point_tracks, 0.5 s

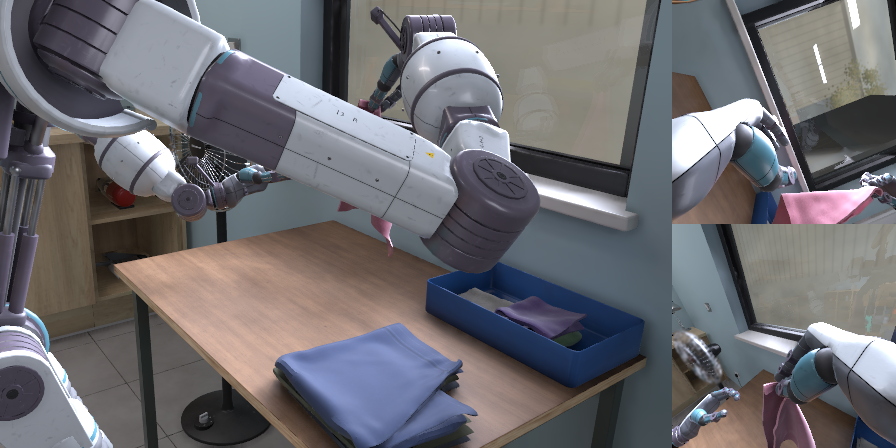R 88 -258 1331, -52 54 66, 53 -40 75, 0, tips 19 45 154, 31 63 155, 5 63 154. L -111 -126 1536, 89 -11 -45, -41 27 -87, 41, tips 21 -28 153, 30 -89 155, 6 -89 154. Base. Camera 619, 2 -95 -31
0: (412.3, 57.5, 1.252)
1: (375.3, 100.0, 1.324)
2: (379.9, 97.5, 1.339)
3: (0.019, 0.045, 0.154)
4: (0.031, 0.063, 0.155)
5: (0.005, 0.063, 0.154)
10: (247.2, 177.5, 1.590)
11: (282.4, 173.0, 1.510)
12: (294.4, 168.0, 1.562)
13: (0.021, -0.028, 0.153)
14: (0.030, -0.089, 0.155)
15: (0.006, -0.089, 0.154)
base: (0.000, 0.000, 0.000)

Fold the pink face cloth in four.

0: (412.2, 57.5, 1.252)
1: (375.2, 99.9, 1.324)
2: (379.8, 97.4, 1.339)
3: (0.023, 0.060, 0.149)
4: (0.029, 0.053, 0.151)
5: (0.006, 0.060, 0.152)
10: (247.1, 177.4, 1.590)
11: (282.3, 172.9, 1.509)
12: (294.3, 167.9, 1.563)
13: (0.021, -0.027, 0.153)
